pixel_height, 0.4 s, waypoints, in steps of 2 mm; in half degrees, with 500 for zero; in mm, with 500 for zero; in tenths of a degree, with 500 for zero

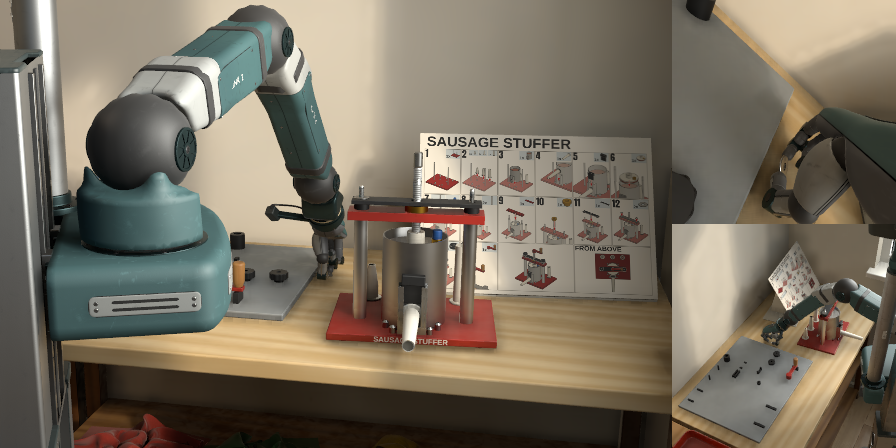R -8 541 1692, 2 100 -1, 29 0 96, 9, tips 17 29 107, 18 62 107, 7 44 69. Base. Camera 1391, 0 25 97, 100 -1 0

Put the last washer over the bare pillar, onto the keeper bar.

R330279423501504502498t500500499i500498499m500500500 B500500500
